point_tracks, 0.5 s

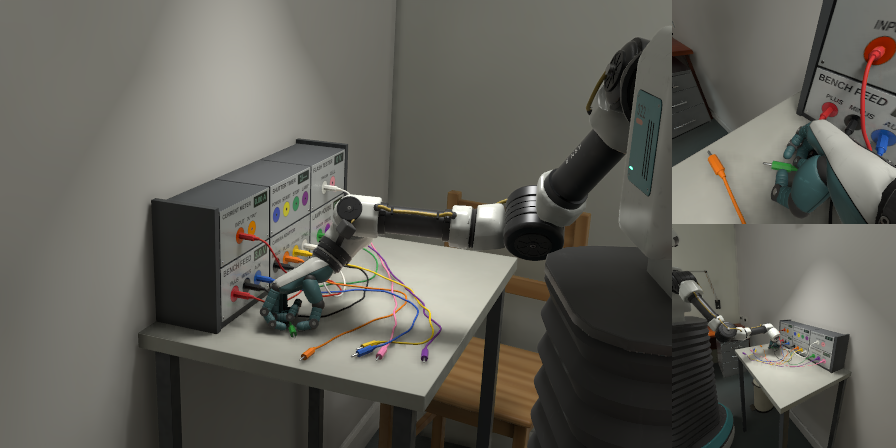R -77 188 1461, -3 98 -20, -100 -4 -2, 7, tips 17 31 106, 18 63 108, 6 44 74, -10 40 66, -21 39 60. Base. Camera 621, 2 -95 -30
0: (293.2, 263.3, 1.486)
1: (298.1, 332.9, 1.461)
2: (282.3, 332.4, 1.461)
3: (0.017, 0.031, 0.106)
4: (0.018, 0.063, 0.108)
5: (0.006, 0.044, 0.074)
6: (-0.010, 0.040, 0.066)
7: (-0.021, 0.039, 0.060)
base: (0.000, 0.000, 0.000)

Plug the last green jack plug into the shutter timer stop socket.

0: (293.5, 266.3, 1.487)
1: (296.7, 335.8, 1.463)
2: (284.0, 335.3, 1.463)
3: (0.018, 0.036, 0.106)
4: (0.019, 0.058, 0.108)
6: (-0.010, 0.041, 0.066)
7: (-0.021, 0.040, 0.060)
